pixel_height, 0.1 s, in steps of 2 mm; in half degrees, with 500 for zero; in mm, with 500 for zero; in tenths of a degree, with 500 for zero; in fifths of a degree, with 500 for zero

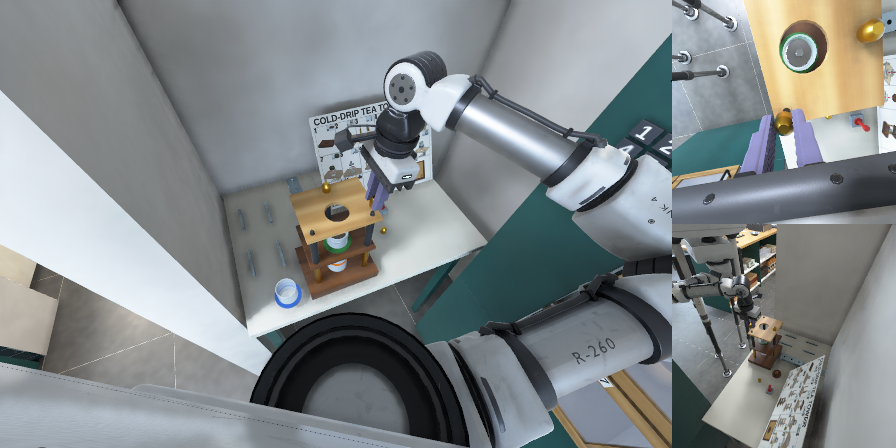R 77 395 348, -13 99 -5, -36 0 93, 19. Base. Head 9 54. Camera 1449, 0 81 59, 100 0 0

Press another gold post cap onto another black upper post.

R373203520500500500481 B500500500
